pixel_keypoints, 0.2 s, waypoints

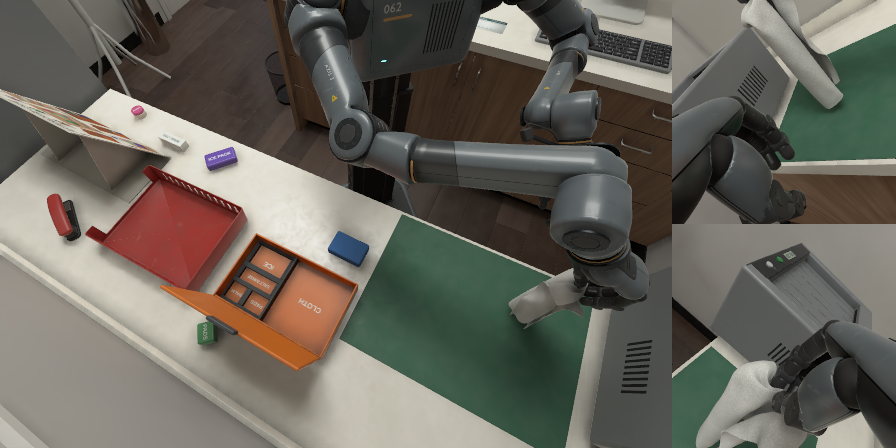R 412 98 533, 5 46 89, 93 31 -21, 0, tips 17 45 121, 25 60 125, 6 59 124, -13 54 121. L 493 -28 738, 6 60 80, -11 -79 60, 32, tips 17 -23 123, 26 -71 125, 6 -71 124, -15 -71 121. Base. Camera 800, -5 -45 -89

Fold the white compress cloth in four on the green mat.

R800546500t504526486i498479491m500489495r500500500 L739425500704466503718496497t500500500i500501500r500501500 B500500500
